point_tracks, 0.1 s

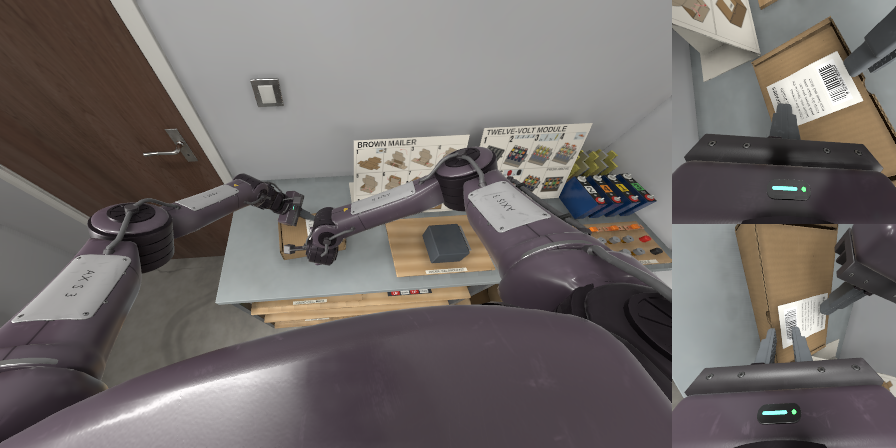R -57 58 761, -11 -3 99, -15 -99 -5, 22. L -93 -24 828, 61 29 74, -23 95 -19, 0. Base. Head -12 58. Camera 780, 0 -53 -85
0: (319.6, 244.6, 0.642)
1: (319.1, 246.2, 0.762)
2: (317.2, 234.0, 0.760)
10: (284.8, 205.1, 0.739)
11: (309.2, 219.1, 0.826)
12: (310.6, 213.9, 0.830)
base: (0.000, 0.000, 0.000)
head: (-0.211, 1.012)

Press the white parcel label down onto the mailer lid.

0: (319.9, 246.3, 0.631)
1: (319.3, 247.6, 0.751)
2: (317.4, 235.3, 0.749)
10: (285.2, 206.1, 0.743)
11: (309.3, 220.0, 0.830)
12: (310.7, 214.9, 0.834)
